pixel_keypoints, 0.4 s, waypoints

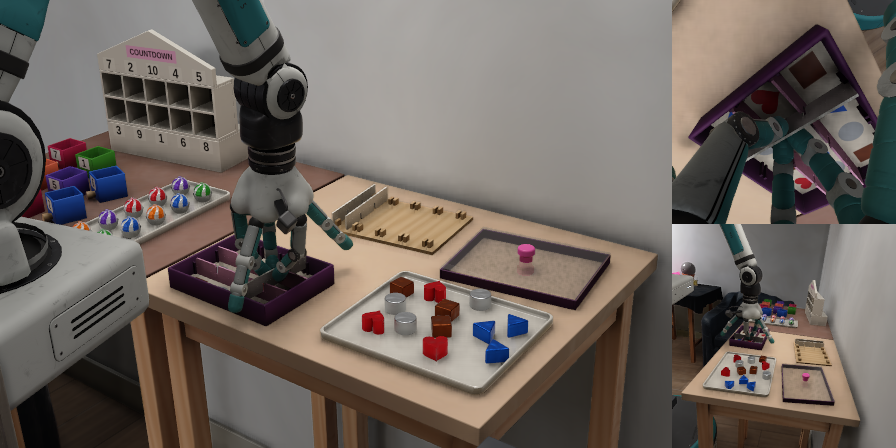R -82 59 1252, -2 89 46, -76 -31 57, 2, tips 0 -8 146, 102 -33 138, 6 7 148, -6 7 147, -106 -35 135. Camera 613, -4 -91 -42

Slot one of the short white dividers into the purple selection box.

R436451503442576504433569502t500503498i500500499m496496497r503497498l500500500
